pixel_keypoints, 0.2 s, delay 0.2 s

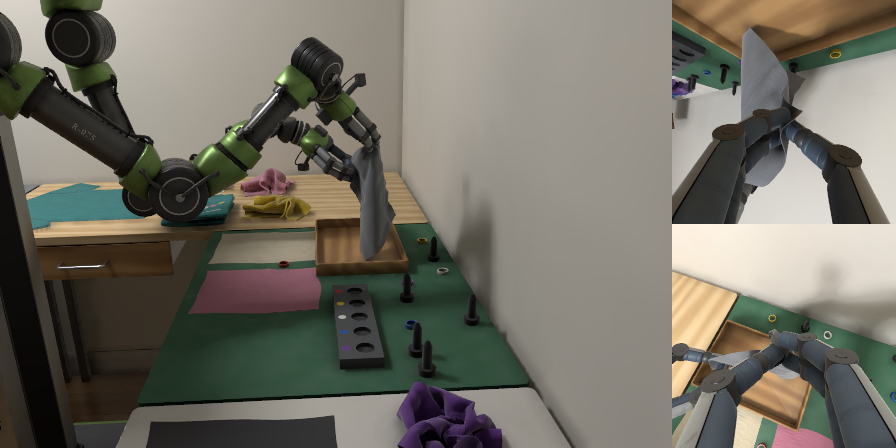R 72 -174 1218, 62 61 49, 46 22 -86, 0, tips 0 -8 145, 12 3 147, -12 4 146. L 32 -121 1335, 70 65 -30, 59 -28 76, 0, tips 0 5 146, 12 -3 147, -12 -3 147. Base. Camera 509, -2 -94 -33

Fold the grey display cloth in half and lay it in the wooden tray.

R502312499531376497534380497t500513494i500489495m500491496 L487362508518414505512415507t500484492i500513494m500512494 B500500500
